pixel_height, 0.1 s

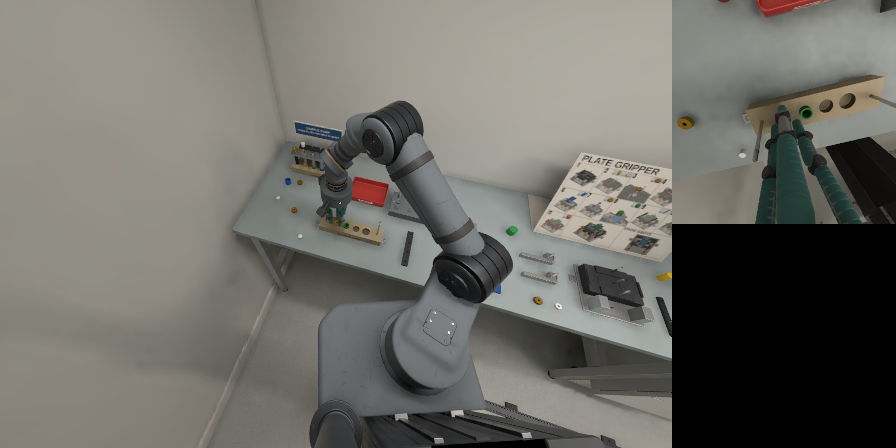R 2 767 507, 0 100 1, 98 0 21, 26. Camera 824, 0 84 54, 100 0 0

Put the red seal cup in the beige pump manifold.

R336215084500501500500
